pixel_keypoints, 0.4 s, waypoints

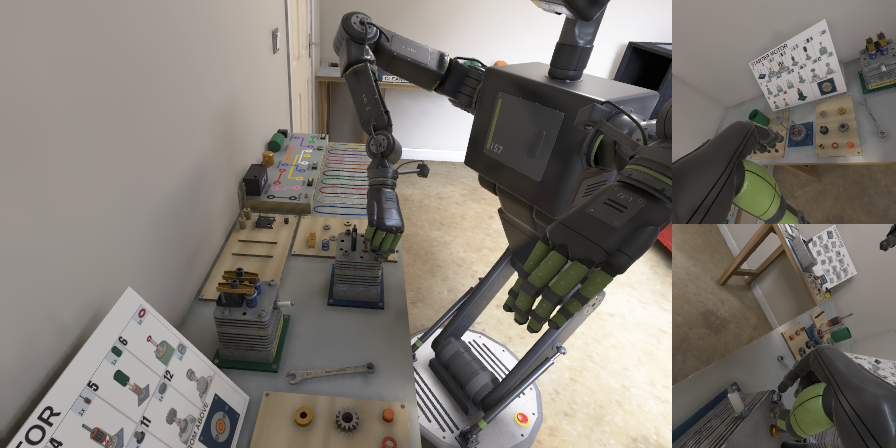R 92 61 838, -27 84 47, 26 53 -80, 7, tips 14 31 124, 16 63 126, 6 43 73, -10 40 66, -21 39 59. L 253 79 450, -2 82 57, 90 -23 36, 96, tips 15 12 123, 21 -106 124, 4 -106 125, -13 -107 122, -28 -104 102. Base. Camera 652, 2 -83 -56

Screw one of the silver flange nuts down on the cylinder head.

R559469499539537497542545503t500504501i500495500m500500501r500500499l501500500 L755468500
